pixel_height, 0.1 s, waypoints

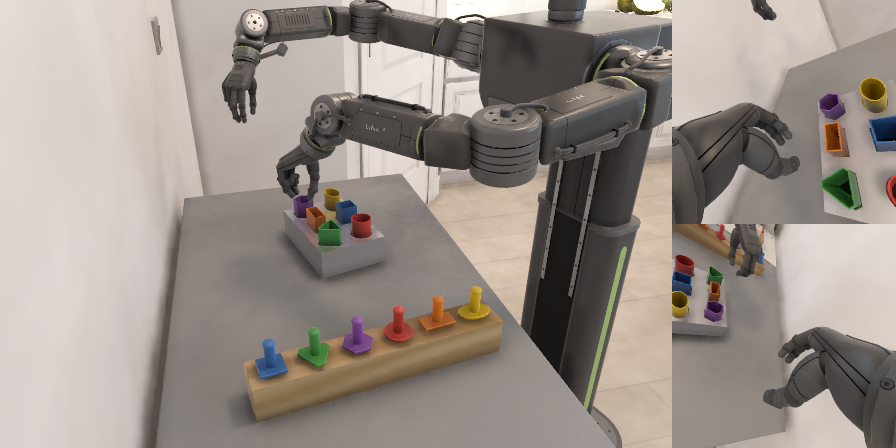R -222 371 1244, 0 100 0, -30 0 -95, 48, tips 13 9 105, 20 70 106, 5 70 105, -8 34 55, -18 33 50. L -83 447 959, 0 100 0, 84 0 -55, 24, tips 13 -21 104, 20 -58 105, 5 -58 104, -9 -34 54, -18 -33 49. Base. Camera 610, -2 47 88, 100 4 0

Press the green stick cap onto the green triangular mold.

R246113239500499500501t500500500i500500500m500500500r500500499l500500500 L304212168500504499504t500502501i500499500m500498501r500500502l500500500 B500499500
